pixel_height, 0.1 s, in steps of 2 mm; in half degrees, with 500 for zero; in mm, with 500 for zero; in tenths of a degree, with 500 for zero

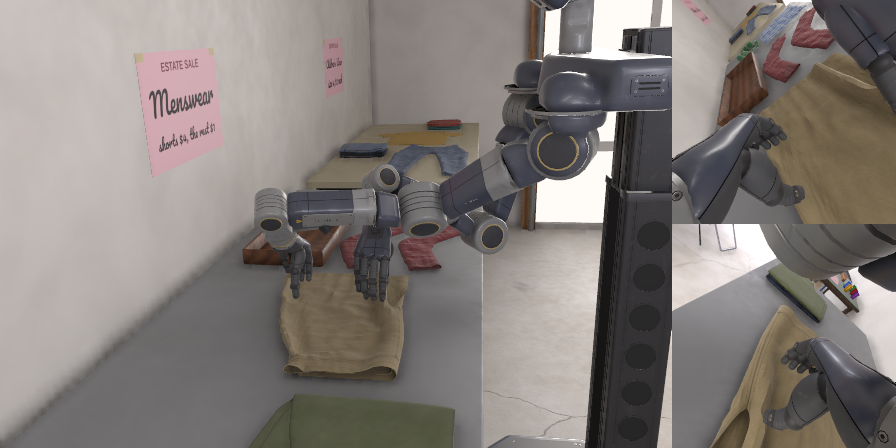R 73 523 1204, -1 100 -2, -21 -2 -98, 70, tips 15 5 124, 21 90 125, 4 89 125, -12 90 122, -28 92 108. L -104 522 1242, 0 100 3, -21 3 -98, 70, tips 15 -5 124, 21 -89 125, 4 -90 126, -12 -90 122, -27 -91 108. Base. Camera 1357, -2 30 95, 100 5 0

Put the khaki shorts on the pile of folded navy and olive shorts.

R379290412500500500499t500500500i500500500m500500500r500500500l500499500 L301287412500500500501t500500500i500500500m500500500r500500500 B500500500
